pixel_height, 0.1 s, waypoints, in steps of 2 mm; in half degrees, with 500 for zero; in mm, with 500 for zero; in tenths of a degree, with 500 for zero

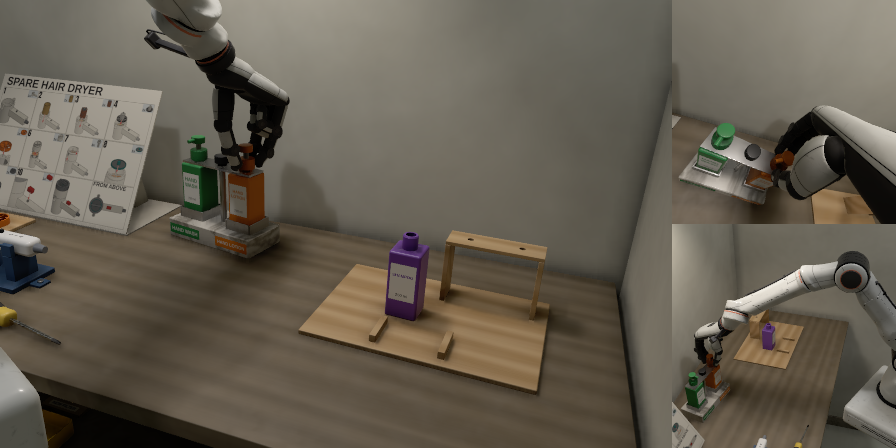R -155 305 1071, -1 100 1, 64 0 77, 23, tips 20 44 176, 33 89 177, 8 88 178, -14 60 80, -31 59 72. Base. Camera 1306, 1 37 93, 100 -4 0

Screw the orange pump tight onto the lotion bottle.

R244156501498548499486t502508498i500497499m501495498r500500500l501500500 B500500500
